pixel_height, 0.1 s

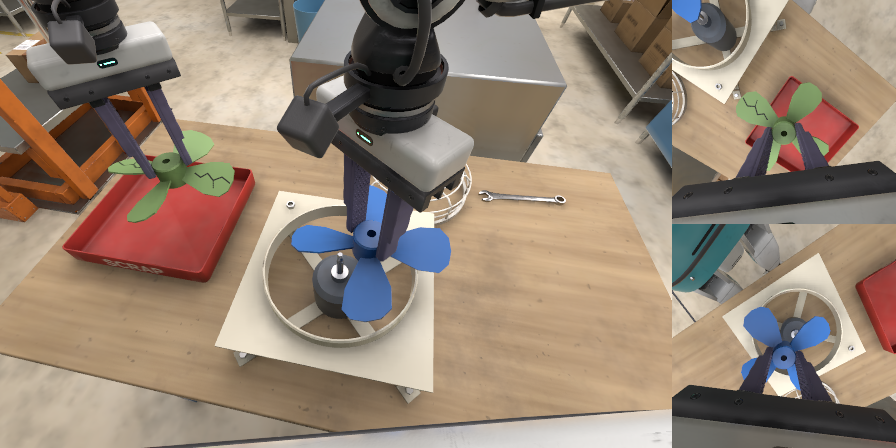R 42 301 211, 1 100 0, -63 1 77, 42. L -251 309 348, 1 100 0, -84 0 -55, 42. Base. Head -4 53. Camera 490, 0 80 60, 100 0 0

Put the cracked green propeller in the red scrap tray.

R349231188500500501482 L151162159501500501481 B500500500 E500500
